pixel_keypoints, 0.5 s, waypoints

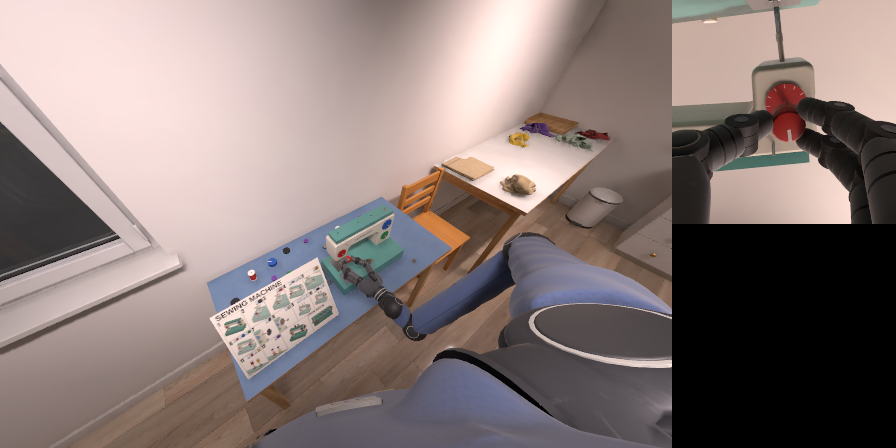R 63 166 996, -58 -57 58, -80 29 -52, 19, tips 0 -20 176, 15 20 178, -15 22 178. Base. Head -20 45. Camera 1745, 0 -70 -71

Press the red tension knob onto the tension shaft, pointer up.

R529579515513550510509553518t500522491i500483493m500479492 B500500500
